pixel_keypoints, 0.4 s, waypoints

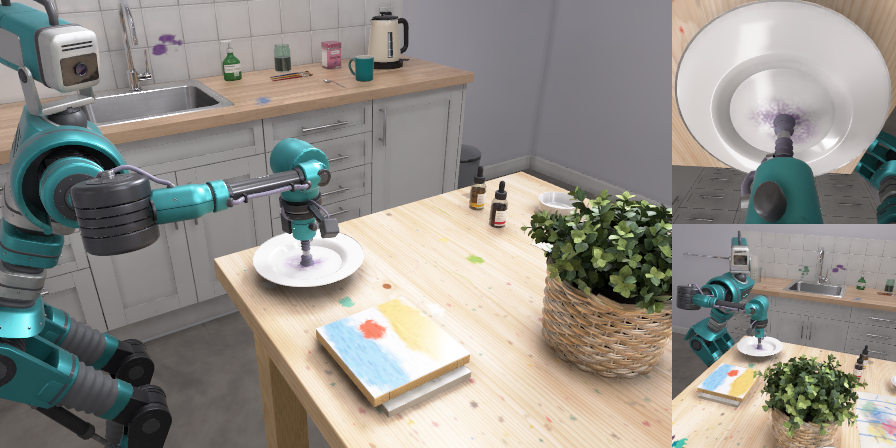R -49 66 915, 7 88 47, -71 37 -60, 0. Camera 502, -2 -88 -47

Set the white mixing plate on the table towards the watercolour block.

R464471506475560506466567506
